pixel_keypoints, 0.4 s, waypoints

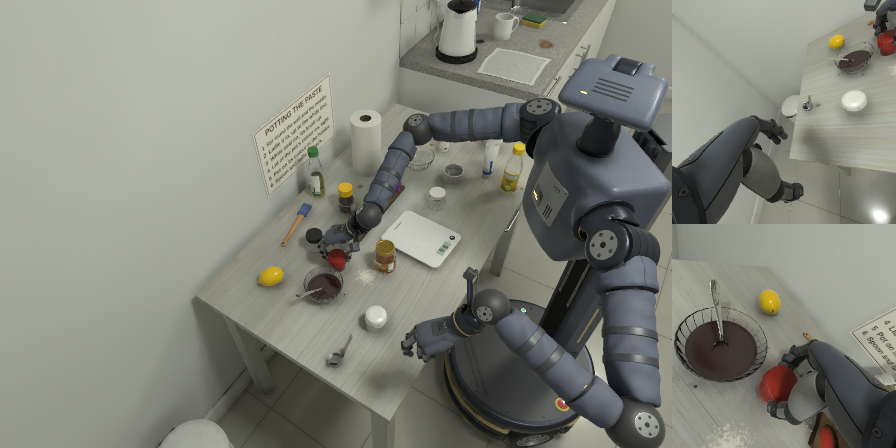R 2 103 1480, 7 68 73, -96 -15 23, 49, tips 15 13 125, 24 77 125, 6 78 125, -10 42 56, -22 42 51. L 215 289 1083, 7 68 73, 100 -4 -6, 70, tips 15 -4 124, 24 -89 125, 6 -89 126, -10 -40 66, -21 -39 60. Base. Camera 1957, -7 -68 -73

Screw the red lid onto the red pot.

R497513504506556500493543508t503536491i498484497m499480494r500500500l501499501 L595644500613683500571685500t500500500i500499500m500500500r500500499l500500500
